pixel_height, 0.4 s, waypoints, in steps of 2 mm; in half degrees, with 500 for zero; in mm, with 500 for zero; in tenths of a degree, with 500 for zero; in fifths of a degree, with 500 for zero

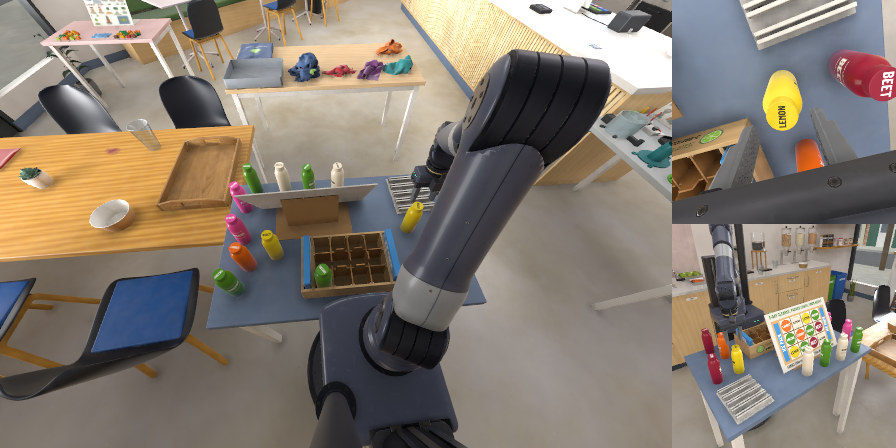R 285 572 473, 0 100 -1, 100 0 8, 52. Base. Head -6 57. Camera 1602, 0 84 54, 100 0 0

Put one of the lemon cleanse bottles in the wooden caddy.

R416206490 B500500500 E500500
